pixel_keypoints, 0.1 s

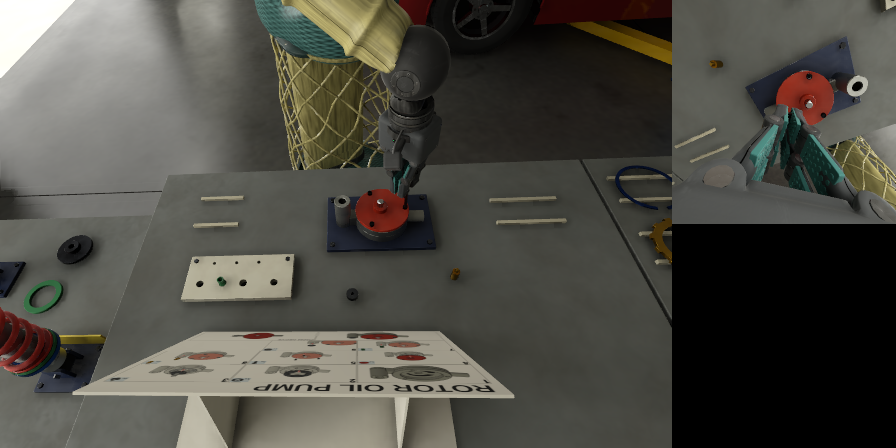R 124 -78 648, 11 54 84, -74 -52 43, 4. Base. Camera 632, -6 -59 -81

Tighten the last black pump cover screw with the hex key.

R572359500572438502563431498 B500500500
